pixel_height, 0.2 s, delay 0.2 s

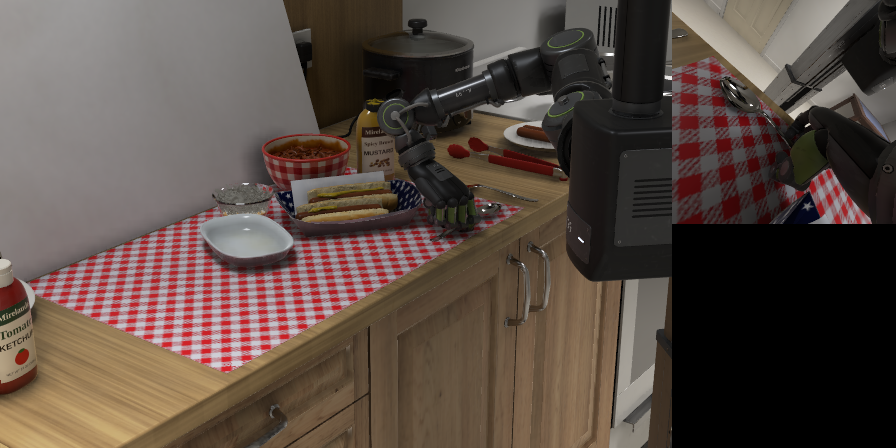R 181 713 1778, 0 100 0, 73 0 -68, 14, tips 18 29 97, 21 69 97, 6 50 71, -12 46 64, -26 44 58. Camera 712, -1 36 93, 100 2 0

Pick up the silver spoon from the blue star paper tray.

R451230000500500500492t500504500i501492499m500500500r500500500l500500500
